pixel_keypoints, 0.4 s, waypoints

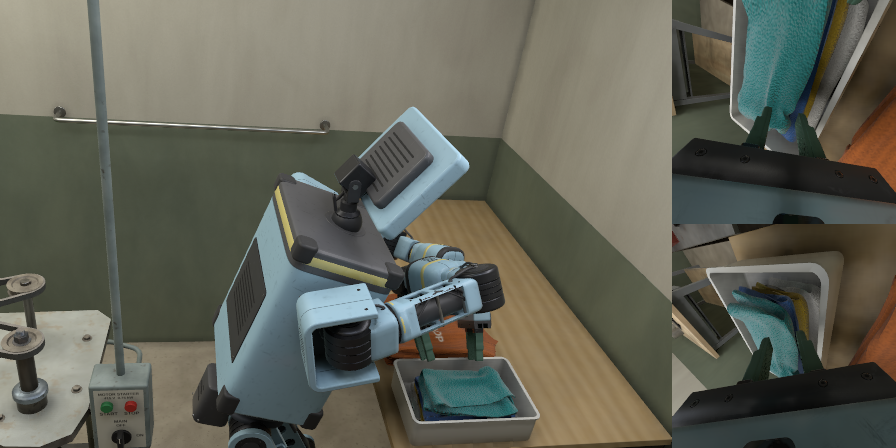R 239 347 1641, 27 96 -7, -24 14 96, 34. L 372 351 1662, 2 99 -13, -21 14 97, 34. Base. Camera 1981, 11 -87 -47

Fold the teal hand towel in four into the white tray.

R588600454599671475590658480 L648598456639658482649671477 B500500500
